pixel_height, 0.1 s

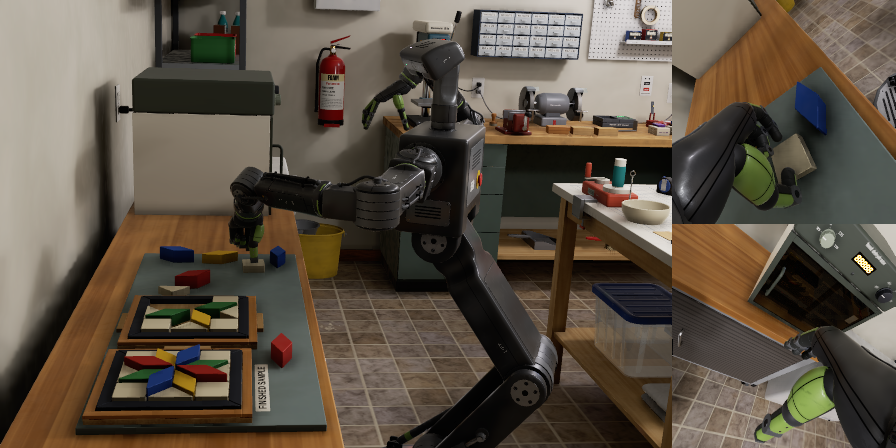R 161 355 2502, 1 100 0, -100 1 5, 96, tips 15 -12 123, 21 106 124, 4 106 125, -13 107 122, -28 104 102. L -166 582 1863, 0 100 0, 14 0 -99, 22, tips 16 -21 106, 17 -72 108, 6 -44 74, -10 -41 66, -21 -39 60. Base. Camera 615, 1 25 97, 100 -4 0

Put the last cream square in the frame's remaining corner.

R385125261t500500500 L252260032500500500507t499507502i498493501m500500499r500500499l501500500
